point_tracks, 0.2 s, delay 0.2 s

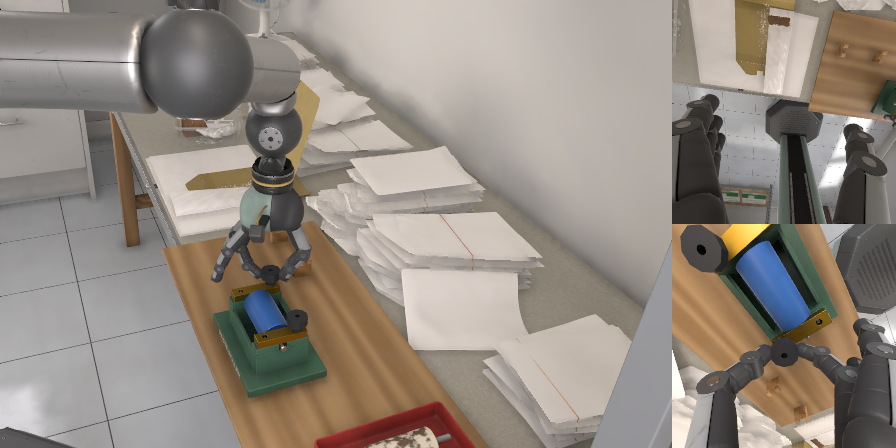R -99 71 1031, -7 86 51, -99 -10 4, 23, tips 0 -21 144, 23 78 145, 0 20 146, -23 78 145. L -243 -291 1205, -7 85 53, 47 49 -73, 126, tips 0 76 145, 23 -74 147, 0 -74 147, -23 -74 147. Base. Camera 726, 6 -85 -53
0: (271.4, 200.6, 0.969)
1: (283.8, 270.8, 1.030)
2: (256.1, 267.8, 1.032)
3: (0.000, -0.021, 0.144)
4: (0.023, 0.078, 0.145)
5: (0.000, 0.020, 0.146)
6: (-0.023, 0.078, 0.145)
10: (195.8, -9.6, 1.142)
11: (212.8, 73.2, 1.152)
12: (185.8, 47.2, 1.258)
13: (0.000, 0.076, 0.145)
14: (0.023, -0.074, 0.147)
15: (0.000, -0.074, 0.147)
16: (-0.023, -0.074, 0.147)
base: (0.000, 0.000, 0.000)

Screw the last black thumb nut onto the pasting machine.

0: (271.9, 200.1, 0.970)
1: (275.4, 273.2, 1.023)
2: (266.1, 264.2, 1.042)
3: (0.000, -0.011, 0.141)
5: (0.000, 0.005, 0.141)
10: (195.9, -9.5, 1.142)
11: (212.9, 73.2, 1.152)
12: (185.9, 47.3, 1.259)
